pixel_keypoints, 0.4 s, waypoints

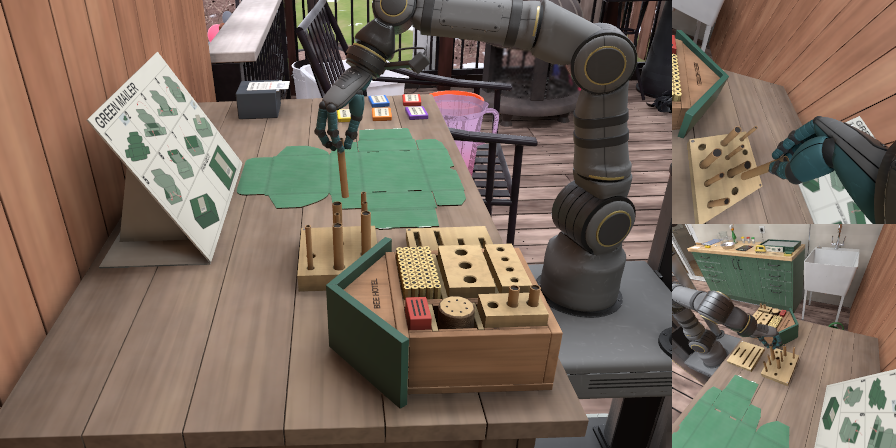R 11 -126 953, 3 87 49, -85 28 -45, 5, tips 13 32 104, 18 47 105, 3 51 105. Base. Camera 1400, -3 -87 -49

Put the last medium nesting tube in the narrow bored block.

R566260339568389352559397349t500502499i500499500m500499499
